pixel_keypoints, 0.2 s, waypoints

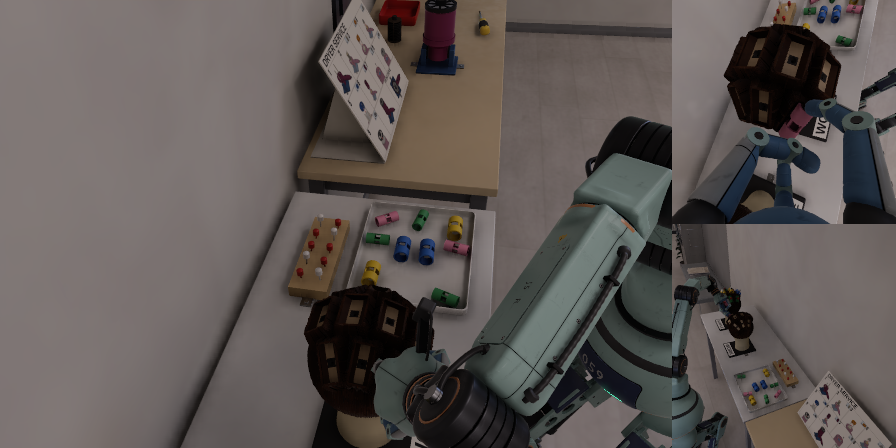R 67 190 760, -19 7 98, 80 58 12, 51, tips 0 28 102, 31 18 147, -31 18 147. Base. Camera 867, -5 -75 -65

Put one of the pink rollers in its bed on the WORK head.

R587757498534705497569741498t500500500i496499499m504499500
